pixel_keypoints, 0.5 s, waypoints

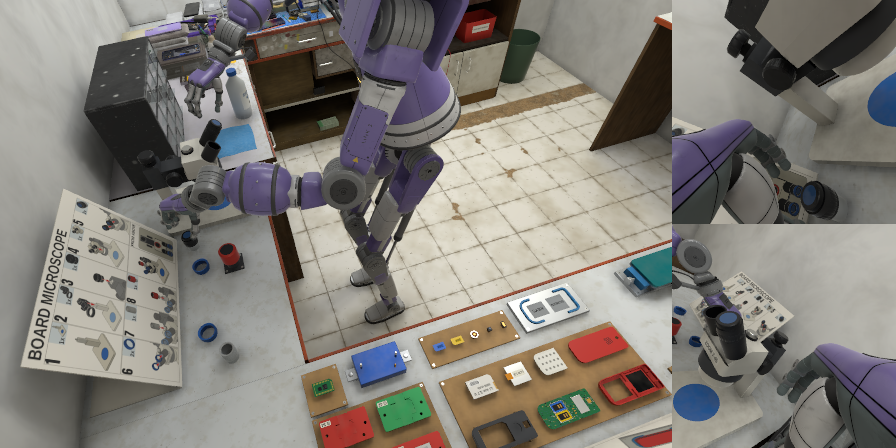R -374 -332 1116, -13 81 57, -61 39 -69, 53, tips 15 13 125, 24 80 126, 6 81 125, -10 40 66. L -399 13 992, -21 76 62, 88 42 -22, 55, tips 15 -12 124, 24 -81 125, 6 -82 125, -10 -40 67. Base. Camera 1584, -8 -64 -77

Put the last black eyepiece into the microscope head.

R369265500383326503360333497t500500500i500501500m500500500r500499499 L352465543362525542345511537t500492500i500509500m500509500r500500499 B500500500
